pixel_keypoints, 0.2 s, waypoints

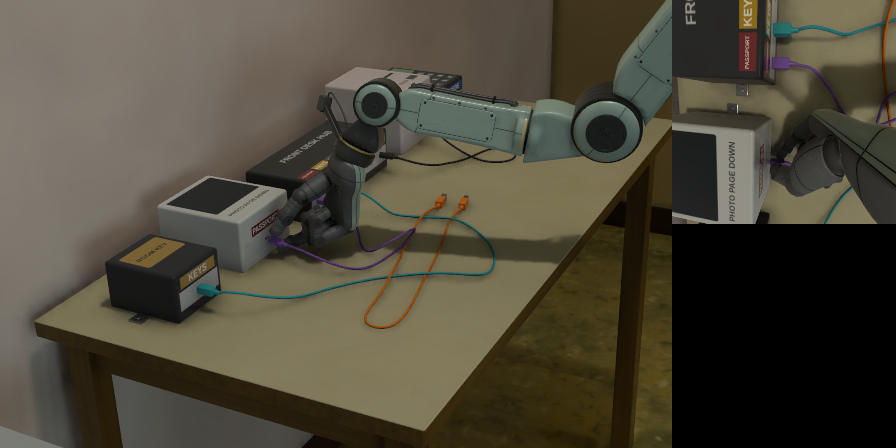R -85 16 1784, -82 56 -11, 37 67 64, 0, tips 29 51 146, 28 81 151, 7 49 77, -13 45 71. Base. Camera 805, -5 -91 -42

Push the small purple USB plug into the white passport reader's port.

R507451500444507500449520500t500501500i500500500m500500500r500500500 B500500500
